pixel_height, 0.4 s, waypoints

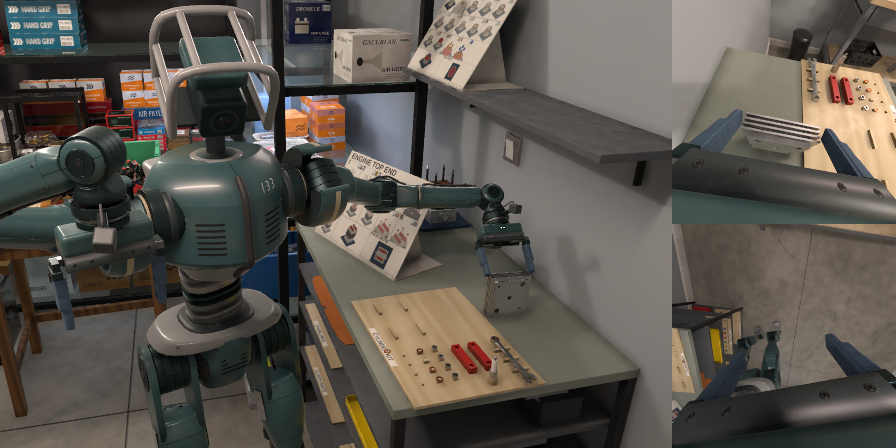R -289 424 701, 0 100 0, -82 0 -57, 110. L 451 714 1378, 13 66 -74, -98 0 -17, 110. Base. Camera 842, 0 40 92, 100 -1 0

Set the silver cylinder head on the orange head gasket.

L505291061 B500500500
